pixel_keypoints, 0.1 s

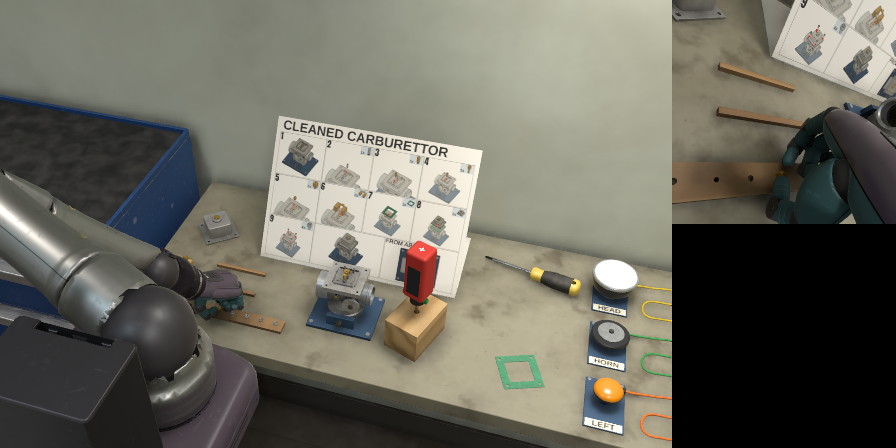R -226 173 1475, 3 74 67, 74 -47 48, 4, tips 18 33 107, 18 61 108, 7 43 74, -10 40 66, -21 39 60. Base. Camera 1097, 0 -76 -65

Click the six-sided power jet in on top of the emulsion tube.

R377565500382632501389625499t500504500i501494500m500500500r500500500l501500499 B500500500
